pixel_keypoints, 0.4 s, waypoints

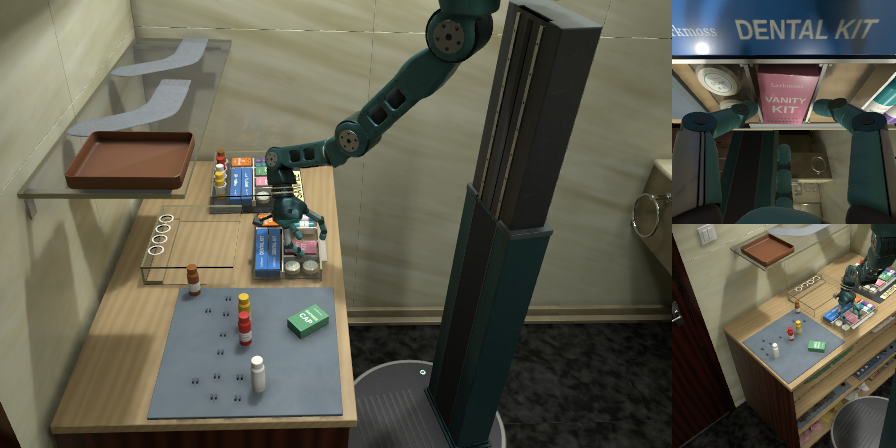R -80 48 1604, 40 73 55, 39 -68 62, 73, tips 0 -44 153, 41 24 152, -37 21 153. Base. Camera 1014, 4 -82 -57

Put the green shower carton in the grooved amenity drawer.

R452472472463542470478503475t500499500i498499500m498501500
